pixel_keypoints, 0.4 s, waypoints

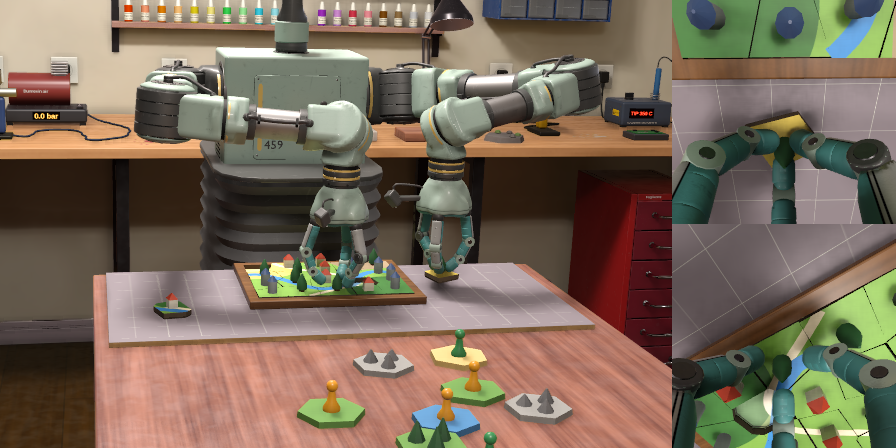R 1 83 1812, -5 97 23, -67 -20 72, 34, tips 0 -25 146, 22 12 147, -22 12 146. L 178 68 1898, -3 97 23, -66 -19 73, 11, tips 0 13 146, 11 -6 146, -12 -7 146. Base. Camera 1299, 3 -97 -23

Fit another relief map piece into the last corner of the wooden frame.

R480444488490560488464548488t500500499i501500500m499501501 L591419497583522494593525500t500491496i488506494m512508494 B500500500
